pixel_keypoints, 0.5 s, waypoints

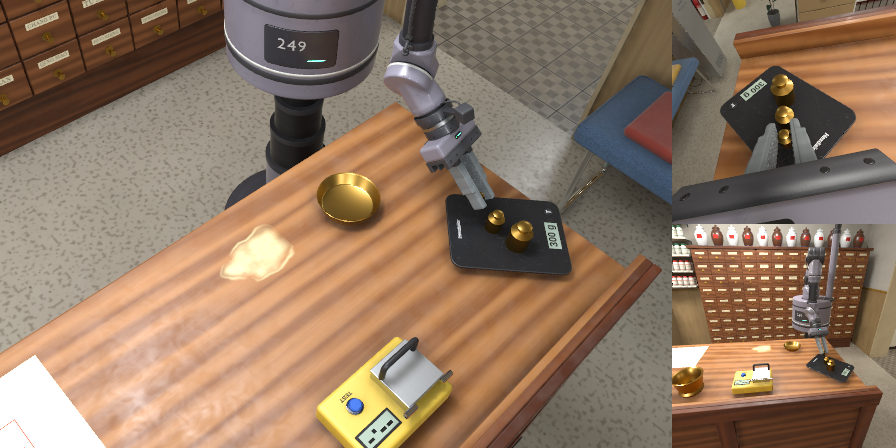R 264 -48 1216, 53 79 31, -60 60 -53, 20. Camera 1835, 8 -61 -79

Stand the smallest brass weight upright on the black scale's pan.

R613382508647457505639471510
